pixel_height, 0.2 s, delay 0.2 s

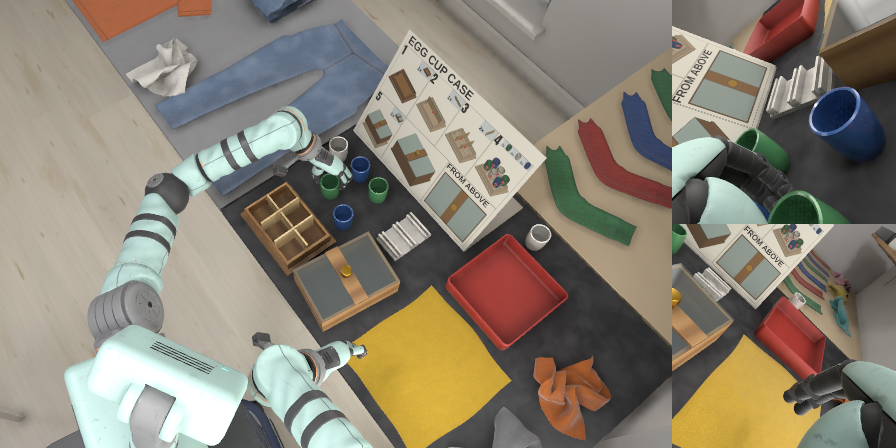R -9 1030 219, 0 100 0, 89 0 46, 81, tips 13 -10 103, 18 89 104, 3 90 105. L -17 1172 671, 0 100 0, -98 0 20, 39, tips 13 -11 105, 18 -63 105, 4 -62 105. Base. Camera 1228, 0 90 43, 100 0 0

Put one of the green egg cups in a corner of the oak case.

R332362198 L329173097500500500485t501487498i500509498m500506498
